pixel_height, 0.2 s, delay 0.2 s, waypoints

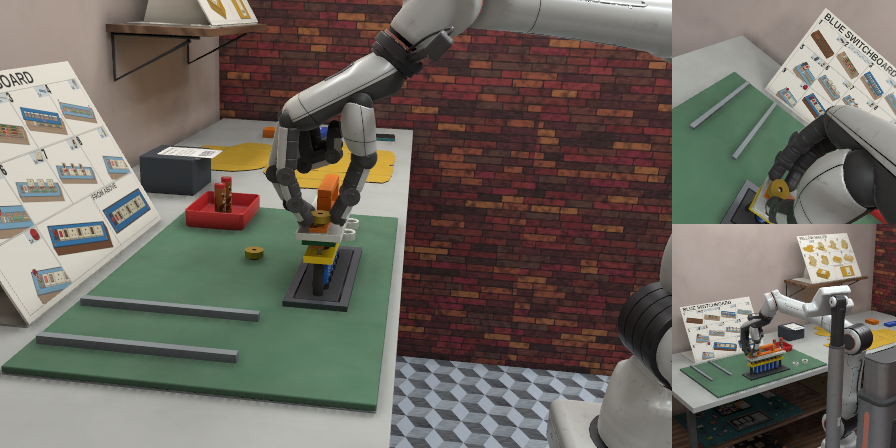R -7 237 800, 0 100 -2, -100 0 6, 17, tips 21 47 176, 34 86 178, 8 85 177, -14 58 83, -30 58 75. Base. Camera 368, 1 30 95, 100 -4 0

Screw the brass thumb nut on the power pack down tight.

R321208132501566500486t501508498i499495499m501498499r500502497l500501498 B500500500
